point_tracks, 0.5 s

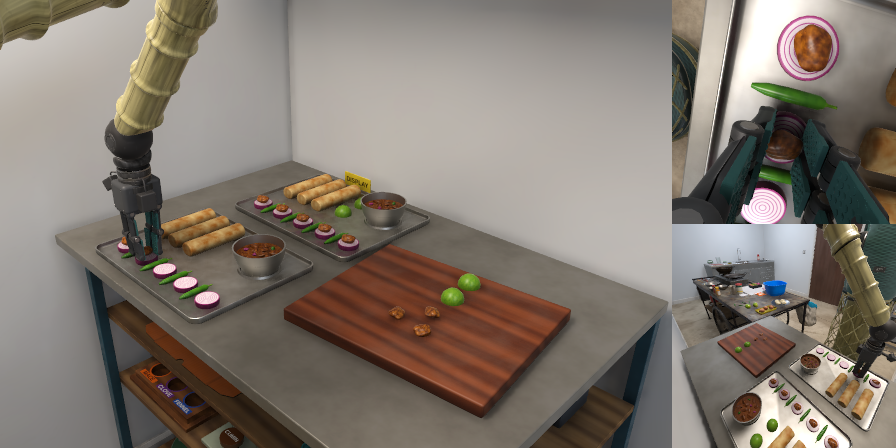R -389 45 1301, 0 90 43, 74 -29 61, 25. Base. Camera 639, 0 -90 -43
0: (136.1, 190.4, 1.249)
1: (133.8, 248.3, 1.287)
2: (154.1, 241.5, 1.314)
base: (0.000, 0.000, 0.000)

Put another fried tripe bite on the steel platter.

0: (135.8, 192.3, 1.250)
1: (131.3, 250.9, 1.285)
2: (156.6, 242.2, 1.319)
